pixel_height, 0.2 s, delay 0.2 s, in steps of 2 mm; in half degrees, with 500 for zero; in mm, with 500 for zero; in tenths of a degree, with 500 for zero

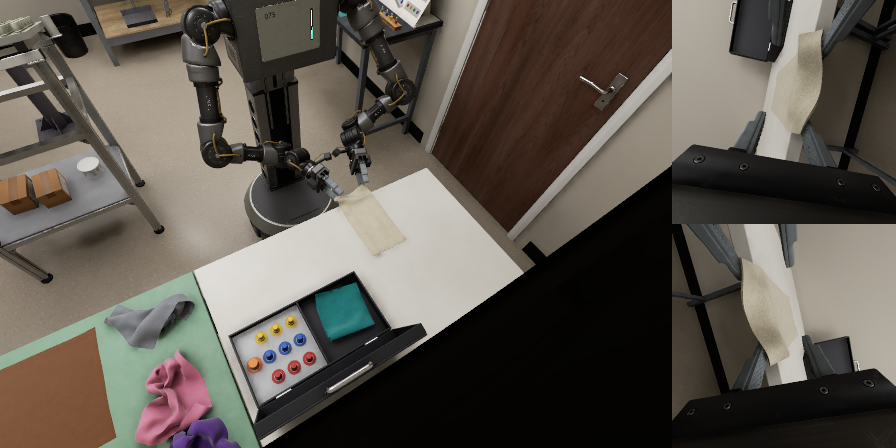R 53 973 754, 73 16 -66, 8 -98 -16, 50. L 147 973 811, 20 17 -97, -9 98 15, 50. Base. Camera 1835, 4 84 55, 100 -5 0

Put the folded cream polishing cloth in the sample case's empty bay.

R337194431500500500494 L362182431500500500494 B500500500
